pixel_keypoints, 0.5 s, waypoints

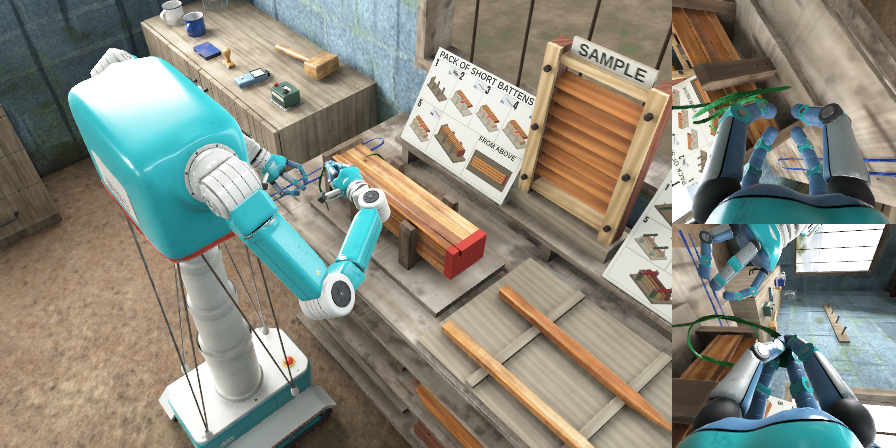R -13 -154 1626, -50 -52 69, 55 -81 -21, 0, tips 0 -4 125, 7 0 127, 0 5 127, -7 0 125. L -103 -109 1753, 78 52 35, -55 83 -2, 26, tips 0 20 123, 20 0 123, 0 -20 123, -20 0 123. Base. Camera 2093, -6 -70 -71

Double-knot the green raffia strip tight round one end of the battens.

R517445500t500518489i473500482m500472483r524500483 L431416503461459503470436504t500501500i500500500m500499500r499500500
